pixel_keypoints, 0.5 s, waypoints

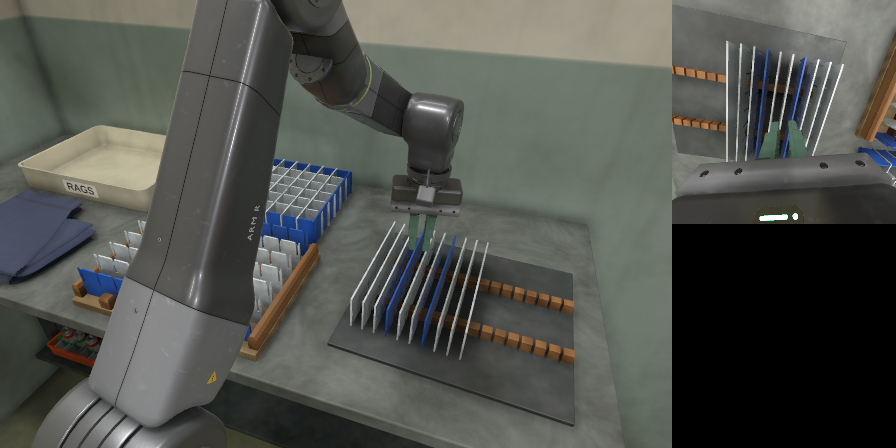R 147 32 800, 0 83 56, -99 -8 11, 12. Base. Camera 630, 0 -83 -56

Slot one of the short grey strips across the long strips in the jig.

R664437503662529497639521508 B500500500
